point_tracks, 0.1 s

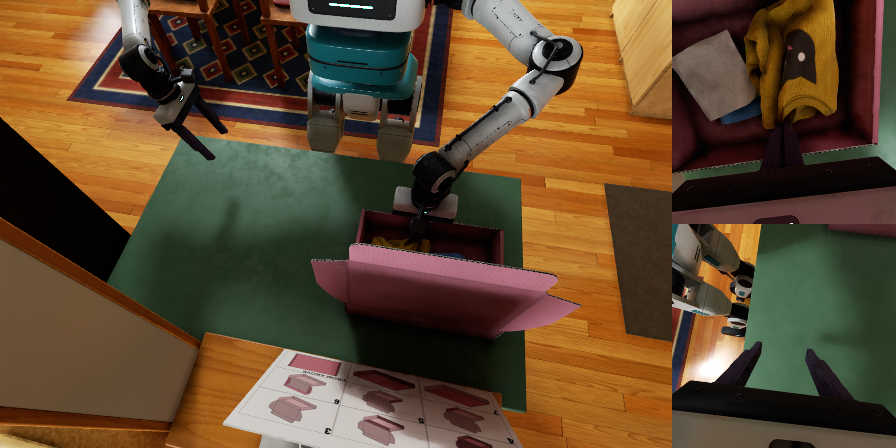R -323 -219 1039, 41 51 76, -25 86 -45, 81. L 196 28 953, 5 48 87, -98 -16 15, 3. Base. Camera 903, -5 -49 -87
0: (183.0, 108.8, 0.949)
1: (221.8, 127.3, 1.062)
2: (207.3, 156.3, 1.017)
10: (421.9, 209.1, 0.848)
11: (410.1, 233.5, 0.955)
12: (419.5, 235.0, 0.951)
base: (0.000, 0.000, 0.000)

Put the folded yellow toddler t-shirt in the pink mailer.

0: (183.1, 108.7, 0.948)
1: (221.9, 127.2, 1.062)
2: (207.4, 156.2, 1.017)
10: (420.8, 210.1, 0.852)
11: (409.7, 234.4, 0.958)
12: (420.1, 236.0, 0.954)
